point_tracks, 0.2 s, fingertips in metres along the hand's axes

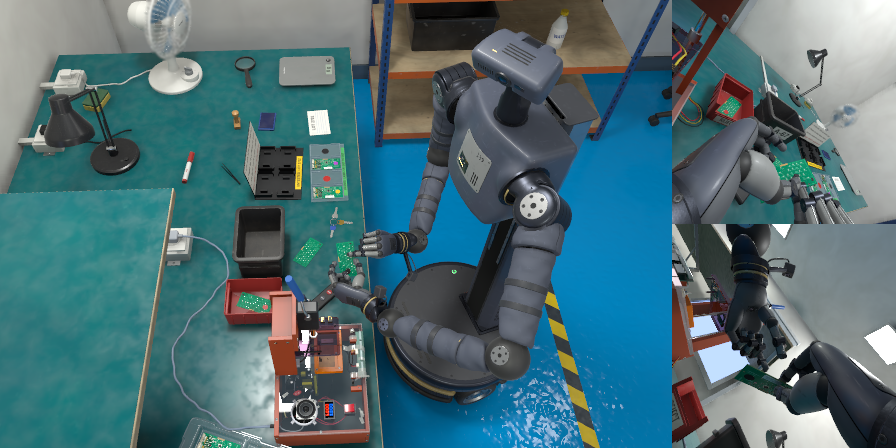R 44 83 1654, -99 12 1, -2 -7 -100, 0, tips 15 41 123, 17 53 125, 7 45 63, -10 43 56, -22 42 51. L 25 110 1608, -5 -72 69, 99 -12 -6, 27, tips 15 -17 125, 15 -76 126, 7 -44 74, -10 -40 66, -21 -39 59. Base. Camera 1542, 0 -59 -81
0: (393.2, 247.3, 1.653)
1: (350.7, 252.6, 1.664)
2: (350.7, 252.5, 1.644)
3 thumb: (0.015, 0.041, 0.123)
4 index: (0.017, 0.053, 0.125)
5 middle: (0.007, 0.045, 0.063)
6 ring: (-0.010, 0.043, 0.056)
7 little: (-0.022, 0.042, 0.051)
10: (346.8, 299.0, 1.526)
11: (352.8, 262.2, 1.607)
12: (335.6, 264.2, 1.610)
13 thumb: (0.015, -0.017, 0.125)
14 index: (0.015, -0.076, 0.126)
15 middle: (0.007, -0.044, 0.074)
16 ring: (-0.010, -0.040, 0.066)
17 little: (-0.021, -0.039, 0.059)
base: (0.000, 0.000, 0.000)

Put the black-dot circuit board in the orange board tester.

0: (393.1, 247.2, 1.653)
1: (350.6, 252.6, 1.664)
2: (350.7, 252.4, 1.644)
3 thumb: (0.017, 0.048, 0.121)
4 index: (0.018, 0.043, 0.121)
5 middle: (0.007, 0.044, 0.063)
10: (346.9, 299.3, 1.527)
11: (352.9, 262.4, 1.608)
12: (335.8, 264.4, 1.611)
13 thumb: (0.015, -0.018, 0.125)
17 little: (-0.021, -0.040, 0.058)
